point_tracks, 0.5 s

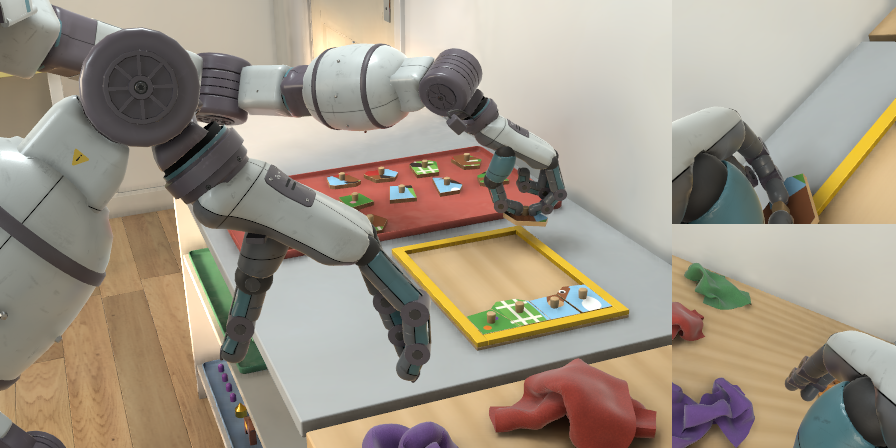R -13 99 741, 4 91 41, 99 1 -13, 119, tips 21 -14 152, 30 130 154, 6 130 155. L 310 -16 1486, 7 91 40, -100 5 8, 0, tips 24 -43 132, 28 -70 135, 9 -56 78. Base. Camera 654, -4 -91 -41
0: (311.4, 209.1, 0.692)
1: (235.5, 342.7, 0.749)
2: (405.1, 347.1, 0.732)
3: (0.021, -0.014, 0.152)
4: (0.030, 0.130, 0.154)
5: (0.006, 0.130, 0.155)
10: (526.0, 143.5, 1.438)
11: (519.1, 213.7, 1.487)
12: (531.5, 213.1, 1.485)
13: (0.024, -0.043, 0.132)
14: (0.028, -0.070, 0.135)
15: (0.009, -0.056, 0.078)
base: (0.000, 0.000, 0.000)

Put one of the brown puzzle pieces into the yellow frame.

0: (311.3, 209.1, 0.692)
1: (235.5, 342.7, 0.749)
2: (405.1, 347.2, 0.732)
10: (529.1, 151.9, 1.402)
11: (522.1, 223.3, 1.451)
12: (534.6, 224.6, 1.443)
13: (0.026, -0.051, 0.129)
14: (0.029, -0.062, 0.131)
